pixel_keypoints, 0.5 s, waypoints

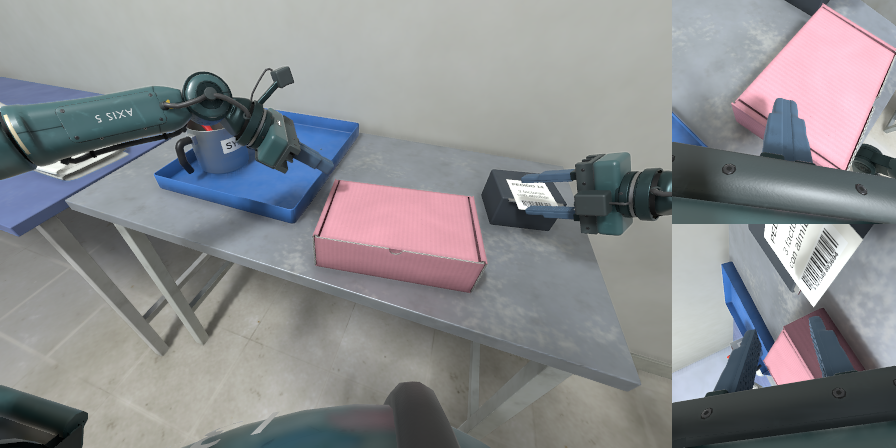R 346 -52 512, -49 -9 86, 30 91 27, 48. L -19 -104 519, 78 33 53, 21 66 -72, 0. Base. Camera 428, 0 -74 -68

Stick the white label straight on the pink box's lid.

R829504478739450495729507488 L427361500489417496487406504 B500500500
